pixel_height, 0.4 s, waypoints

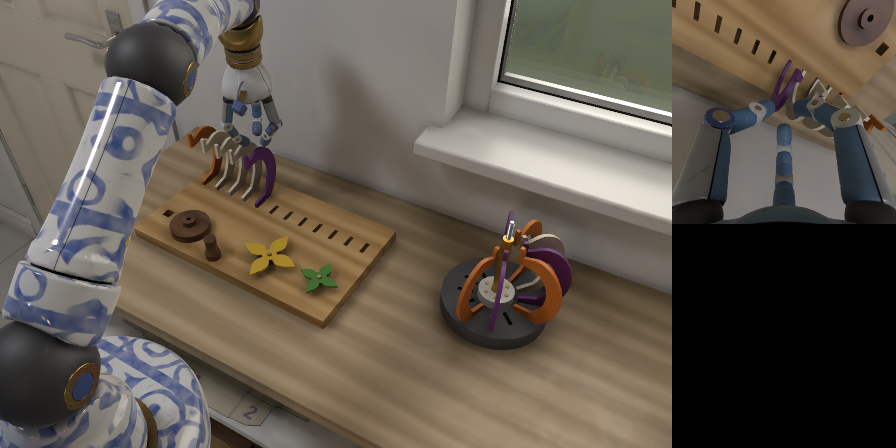R -161 645 939, 1 100 1, -85 0 53, 24, tips 0 -20 147, 17 10 147, -17 10 146. Base. Camera 816, -1 68 73, 100 2 0

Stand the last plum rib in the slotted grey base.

R257146145501499500485t500509500i493496500m507496500 B500500500
